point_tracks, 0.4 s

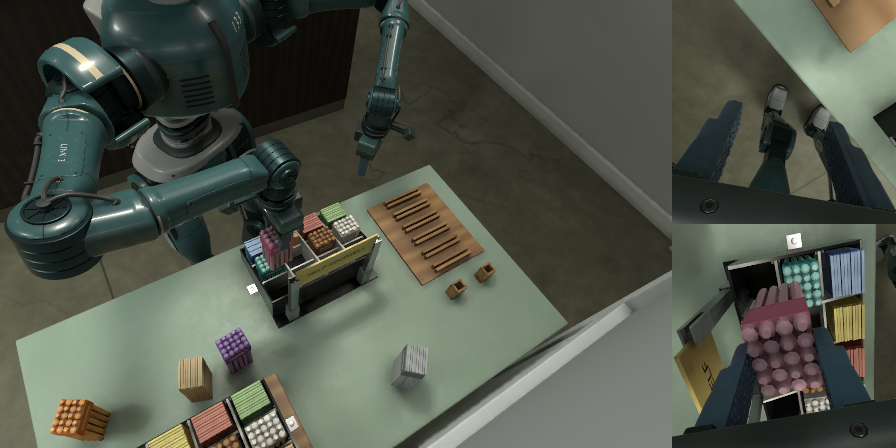R -116 21 818, -11 55 83, -56 -72 40, 42. L 83 -166 1121, -11 53 84, -39 75 -53, 60. Base. Camera 957, 10 -54 -83
0: (275.7, 197.2, 0.719)
1: (284.3, 245.4, 0.806)
2: (268.5, 222.2, 0.831)
10: (373.8, 129.6, 1.020)
11: (360.2, 171.8, 1.100)
12: (370.7, 151.8, 1.142)
base: (0.000, 0.000, 0.000)

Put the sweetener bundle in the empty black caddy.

0: (297.9, 188.7, 0.778)
1: (302.6, 233.4, 0.866)
2: (290.1, 213.4, 0.890)
10: (373.9, 129.3, 1.020)
11: (360.2, 171.6, 1.099)
12: (370.7, 151.6, 1.142)
